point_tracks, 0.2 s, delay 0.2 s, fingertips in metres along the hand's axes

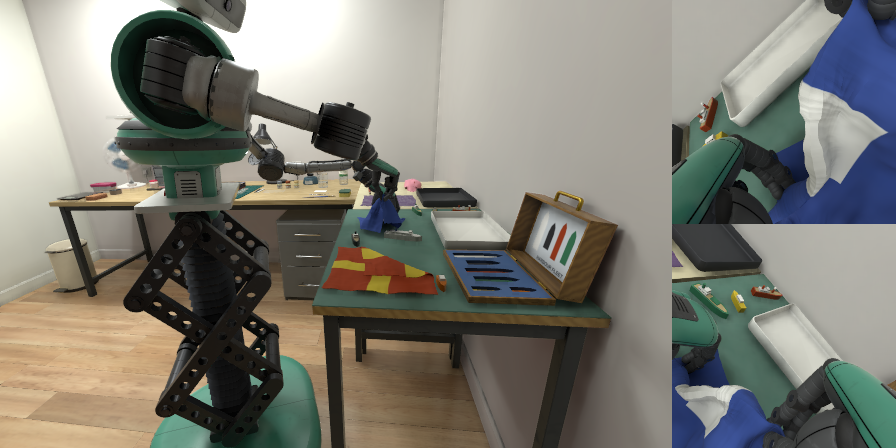R 166 -88 991, 6 95 30, 98 -11 15, 0, tips 20 36 123, 24 48 125, 5 40 122, -10 43 56, -22 42 51. L 191 -30 1156, 5 95 30, -96 -4 29, 38, tips 15 -13 124, 24 -64 125, 7 -68 126, -10 -40 66, -21 -39 60. Base. Camera 347, -4 -95 -30
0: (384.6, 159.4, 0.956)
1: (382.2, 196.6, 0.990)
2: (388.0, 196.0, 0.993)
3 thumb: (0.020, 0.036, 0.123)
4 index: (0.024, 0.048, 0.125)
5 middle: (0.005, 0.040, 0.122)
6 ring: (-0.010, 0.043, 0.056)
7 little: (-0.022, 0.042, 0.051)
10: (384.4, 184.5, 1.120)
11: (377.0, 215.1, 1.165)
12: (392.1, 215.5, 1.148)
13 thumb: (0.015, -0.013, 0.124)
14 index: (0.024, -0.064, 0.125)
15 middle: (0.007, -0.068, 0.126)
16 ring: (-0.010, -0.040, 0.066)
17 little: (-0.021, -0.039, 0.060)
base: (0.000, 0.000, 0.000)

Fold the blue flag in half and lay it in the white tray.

0: (384.6, 159.4, 0.956)
1: (382.2, 196.5, 0.990)
2: (388.0, 195.9, 0.993)
3 thumb: (0.019, 0.066, 0.108)
4 index: (0.018, 0.030, 0.116)
5 middle: (0.004, 0.030, 0.115)
6 ring: (-0.010, 0.043, 0.055)
7 little: (-0.021, 0.041, 0.052)
10: (384.1, 185.1, 1.122)
11: (377.6, 215.7, 1.165)
12: (390.8, 216.1, 1.150)
13 thumb: (0.015, -0.015, 0.124)
14 index: (0.024, -0.056, 0.125)
15 middle: (0.006, -0.066, 0.125)
17 little: (-0.021, -0.039, 0.059)
